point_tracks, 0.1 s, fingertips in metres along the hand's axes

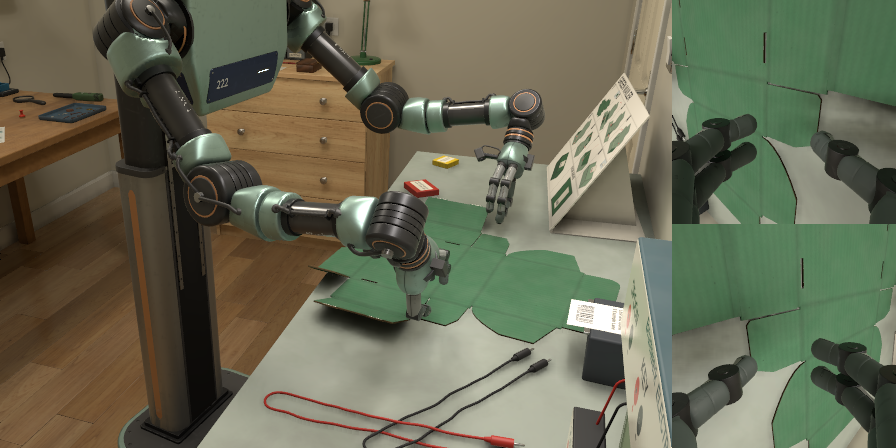R 152 109 1087, 30 46 84, 36 -87 34, 40, tips 0 -29 145, 12 28 146, -12 28 147. L 334 -27 1398, -31 92 -22, 35 33 87, 40, tips 0 29 146, 12 -28 147, -12 -28 146. Base. Camera 601, 0 -91 -41
0: (414.1, 260.3, 0.987)
1: (423.8, 308.1, 1.077)
2: (435.5, 274.5, 1.098)
3 thumb: (0.000, -0.029, 0.145)
4 index: (0.012, 0.028, 0.146)
5 middle: (-0.012, 0.028, 0.147)
10: (512.3, 157.5, 1.424)
11: (499.4, 215.0, 1.424)
12: (495.2, 205.0, 1.371)
13 thumb: (0.000, 0.029, 0.146)
14 index: (0.012, -0.028, 0.147)
15 middle: (-0.012, -0.028, 0.146)
base: (0.000, 0.000, 0.000)

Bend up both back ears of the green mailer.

0: (414.6, 263.0, 0.990)
1: (424.1, 310.4, 1.080)
2: (435.8, 277.1, 1.100)
10: (512.2, 159.8, 1.425)
11: (499.2, 217.3, 1.424)
12: (495.0, 207.4, 1.373)
15 middle: (-0.012, -0.029, 0.147)
